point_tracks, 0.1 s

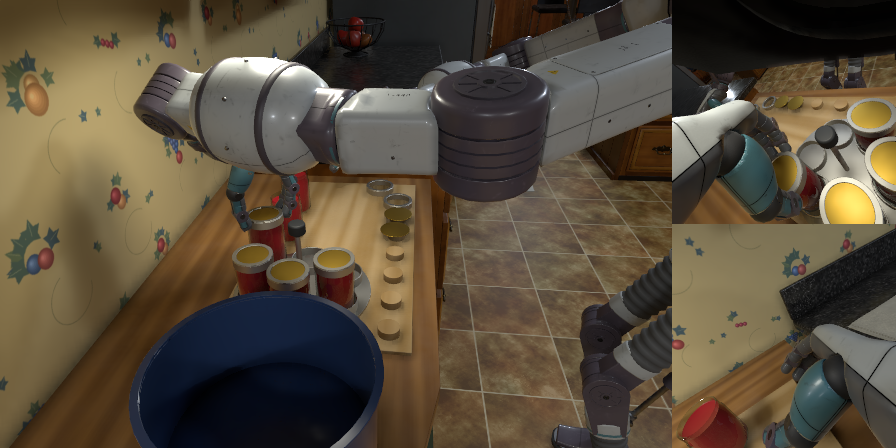R -34 -162 1223, -59 79 -16, -66 -35 67, 78, tips 22 9 153, 30 107 155, 6 107 154. L -126 -20 858, 4 86 52, -76 36 -54, 57, tips 21 -18 153, 34 -94 155, 9 -98 155. Base. Camera 551, -4 -87 -50
0: (349.3, 123.4, 1.243)
1: (334.2, 164.4, 1.191)
2: (309.7, 154.3, 1.256)
3: (0.022, 0.009, 0.153)
4: (0.030, 0.107, 0.155)
5: (0.006, 0.107, 0.154)
10: (255.9, 148.6, 0.796)
11: (245.5, 219.4, 0.837)
12: (282.0, 204.3, 0.879)
13: (0.021, -0.018, 0.153)
14: (0.034, -0.094, 0.155)
15: (0.009, -0.098, 0.155)
base: (0.000, 0.000, 0.000)

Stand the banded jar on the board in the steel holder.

0: (349.1, 122.6, 1.242)
1: (334.1, 163.7, 1.190)
2: (309.5, 153.5, 1.255)
4: (0.030, 0.107, 0.154)
10: (255.7, 146.4, 0.794)
11: (248.9, 215.9, 0.840)
12: (278.4, 203.8, 0.873)
13: (0.024, -0.048, 0.147)
14: (0.031, -0.082, 0.153)
15: (0.009, -0.081, 0.151)
